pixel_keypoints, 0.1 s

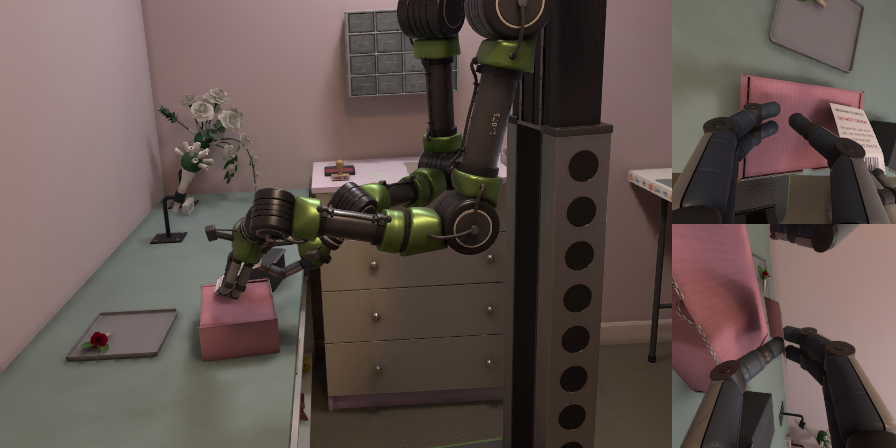R -162 79 1482, -97 24 -1, -23 -93 -28, 0, tips 0 -7 144, 12 6 146, -12 6 146. L -214 124 1360, -42 80 43, -15 -53 83, 9, tips 0 14 145, 12 -12 146, -12 -13 146. Base. Camera 614, -5 -96 -27

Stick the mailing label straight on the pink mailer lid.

R473541479419572473417558472t500510496i500492496m500491496 L413520500391585502391600498t500501500i500500500m500500500 B500500500
